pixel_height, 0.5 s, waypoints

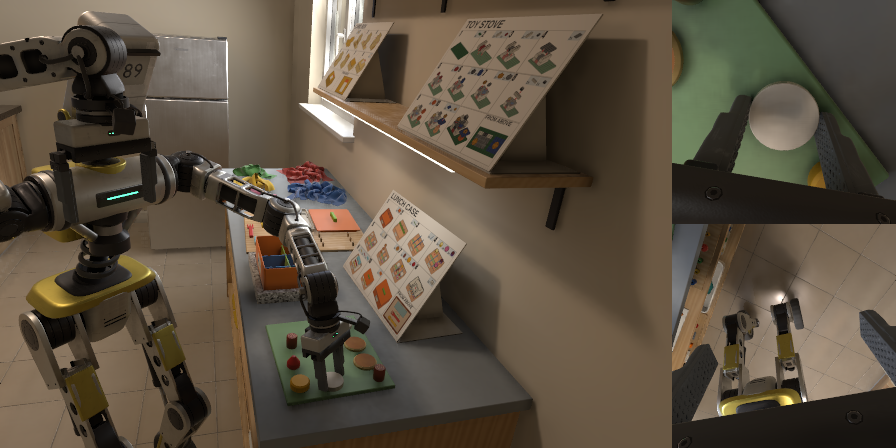R -310 244 638, 0 100 0, -57 0 -82, 110. L 37 672 797, 17 98 -12, -57 0 -82, 50. Base. Camera 697, 3 37 93, 100 -7 0

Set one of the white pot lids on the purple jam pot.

R111202453 L327341073500500500497 B500500500
